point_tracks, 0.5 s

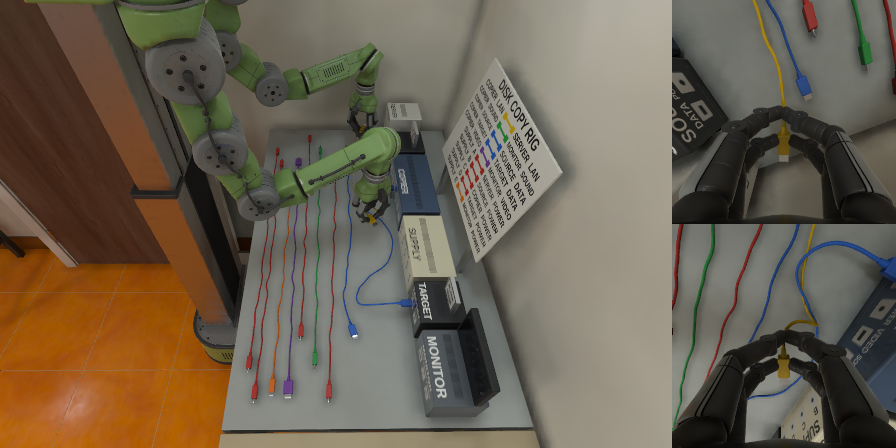R 92 -32 1067, -4 60 80, 89 -34 31, 0, tips 18 -3 146, 18 6 147, -18 11 146, -18 -13 146. L 86 -326 1311, -5 67 74, -90 -35 26, 0, tips 18 2 145, 18 -7 148, -18 -11 146, -18 12 145. Base. Camera 1677, 2 -63 -77
0: (372.6, 183.0, 0.971)
1: (364.3, 213.0, 1.064)
2: (370.3, 210.7, 1.070)
3: (0.018, -0.003, 0.146)
4: (0.018, 0.006, 0.147)
5: (-0.018, 0.011, 0.146)
6: (-0.018, -0.013, 0.146)
10: (363.0, 98.7, 1.221)
11: (356.9, 129.2, 1.313)
12: (362.2, 130.8, 1.308)
13: (0.018, 0.002, 0.145)
14: (0.018, -0.007, 0.148)
15: (-0.018, -0.011, 0.146)
16: (-0.018, 0.012, 0.145)
base: (0.000, 0.000, 0.000)

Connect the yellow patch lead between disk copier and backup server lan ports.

0: (373.4, 164.3, 1.017)
1: (365.0, 195.3, 1.108)
2: (369.1, 191.7, 1.118)
3: (0.018, 0.031, 0.120)
4: (0.018, -0.041, 0.105)
5: (-0.018, -0.034, 0.112)
6: (-0.018, 0.033, 0.111)
10: (364.2, 95.1, 1.233)
11: (357.7, 125.0, 1.327)
12: (361.8, 127.7, 1.317)
13: (0.018, -0.030, 0.121)
14: (0.018, 0.041, 0.106)
15: (-0.018, 0.033, 0.112)
16: (-0.018, -0.032, 0.112)
base: (0.000, 0.000, 0.001)
